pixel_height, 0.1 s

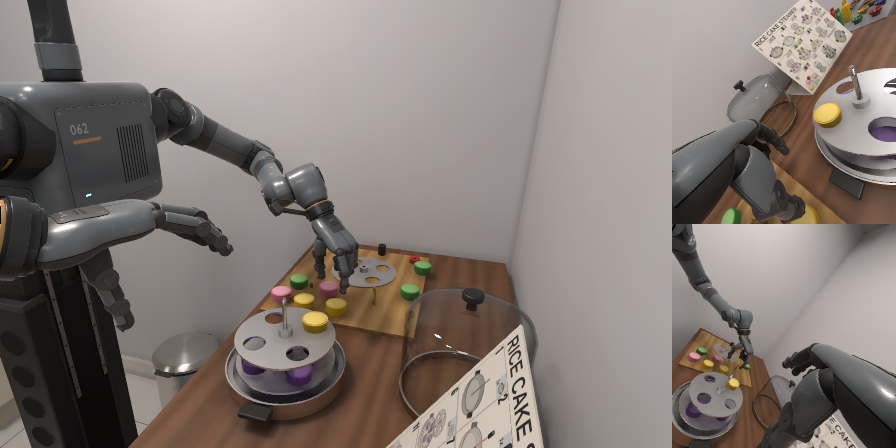R -183 212 392, 35 86 37, 60 -51 62, 96, tips 17 -13 122, 29 106 123, 6 107 125, -18 107 121. L 2 415 765, 1 100 0, -70 1 71, 39, tips 17 -8 124, 27 -84 125, 6 -44 75, -13 -40 66. Base. Camera 544, 0 35 94, 100 -1 0

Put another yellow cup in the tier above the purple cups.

R166276332 L338275113500498500499t500501500i500500500m500500500r500500499 B500500500
